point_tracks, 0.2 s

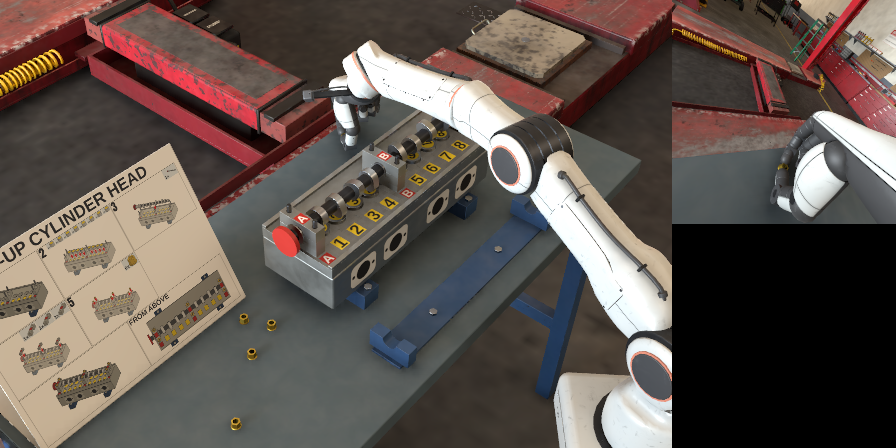R 20 -179 1910, 0 73 68, -17 -67 72, 1, tips 24 48 154, 26 79 157, 9 62 97, -14 57 86, -30 57 78. Base. Camera 1178, 0 -73 -68
0: (344.7, 90.8, 1.828)
1: (345.4, 141.1, 1.902)
2: (343.6, 135.2, 1.917)
3: (0.024, 0.048, 0.154)
4: (0.026, 0.079, 0.157)
5: (0.009, 0.062, 0.097)
6: (-0.014, 0.057, 0.086)
7: (-0.030, 0.057, 0.078)
base: (0.000, 0.000, 0.000)

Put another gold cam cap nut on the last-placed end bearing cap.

0: (346.9, 77.3, 1.802)
1: (347.5, 128.8, 1.877)
2: (345.9, 123.1, 1.891)
3: (0.025, 0.054, 0.152)
4: (0.027, 0.074, 0.154)
5: (0.009, 0.062, 0.093)
6: (-0.015, 0.058, 0.082)
7: (-0.030, 0.058, 0.075)
